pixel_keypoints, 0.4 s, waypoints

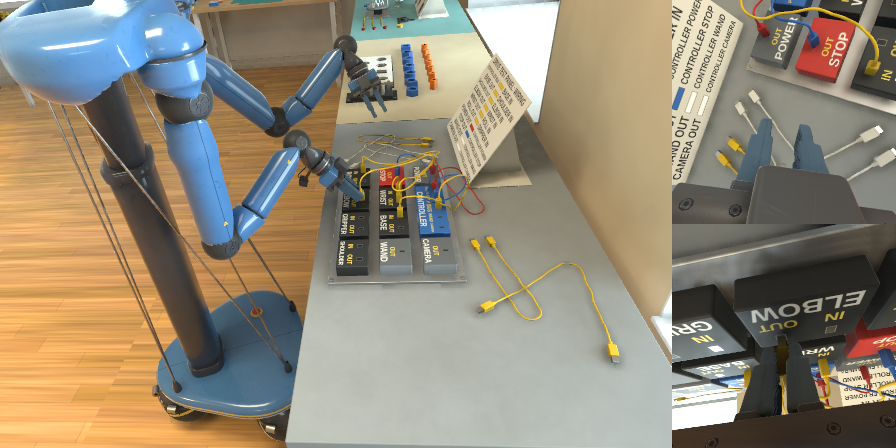R 61 -84 1331, 73 57 37, 7 -60 80, 12. L 137 -358 1502, 48 87 11, -87 46 18, 25. Base. Camera 807, -9 -80 -60

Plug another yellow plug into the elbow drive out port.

R489419503520461507521454500 L524280500 B500500500
